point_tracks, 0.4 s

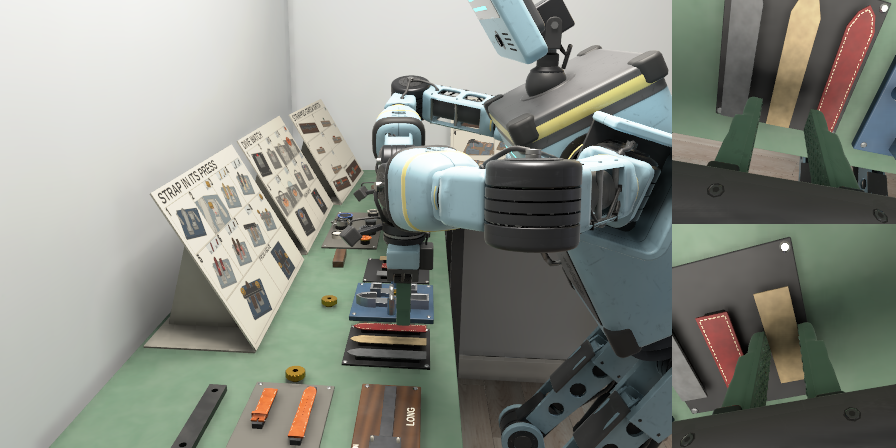R 136 67 1387, 2 95 30, 14 -30 95, 24. L 108 140 1008, 3 96 29, 14 -29 95, 35. Base. Camera 500, -2 -95 -30
0: (397.3, 200.7, 1.351)
1: (396.5, 256.9, 1.366)
2: (397.4, 250.1, 1.408)
10: (403.1, 239.1, 0.973)
11: (403.3, 303.4, 1.034)
12: (402.2, 318.0, 0.982)
base: (0.000, 0.000, 0.000)

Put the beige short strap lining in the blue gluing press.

0: (397.5, 195.1, 1.340)
1: (396.6, 251.7, 1.357)
2: (397.4, 245.4, 1.395)
